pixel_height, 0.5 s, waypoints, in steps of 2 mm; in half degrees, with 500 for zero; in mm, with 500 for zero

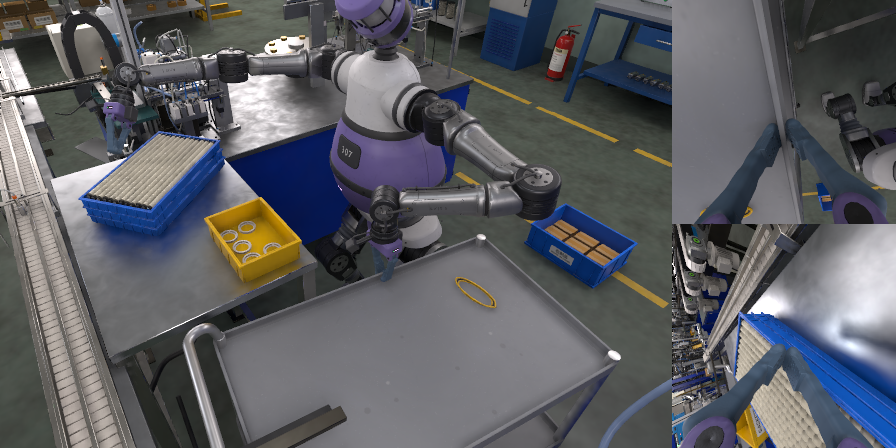R -622 652 1106, -11 70 -71, 18 72 67, 0. L 119 831 796, 4 100 -7, -54 8 84, 7. Camera 1699, 0 64 77, 100 0 0

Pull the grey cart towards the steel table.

R114148524500500501500 L384271436500498499515
